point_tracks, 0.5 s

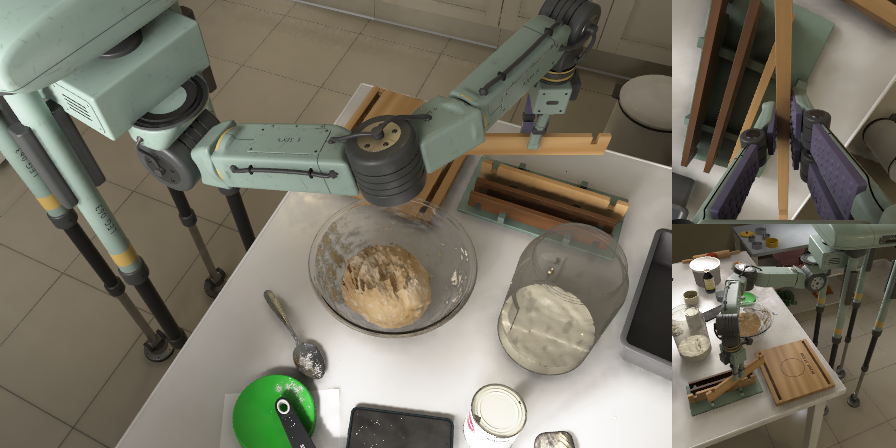R 359 -158 1059, 7 59 81, 6 -81 59, 9. Base. Camera 912, -6 -59 -81
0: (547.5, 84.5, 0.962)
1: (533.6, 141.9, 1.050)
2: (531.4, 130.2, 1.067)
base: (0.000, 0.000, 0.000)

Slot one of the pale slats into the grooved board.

0: (520.3, 80.7, 0.971)
1: (510.4, 135.8, 1.062)
2: (505.2, 128.4, 1.073)
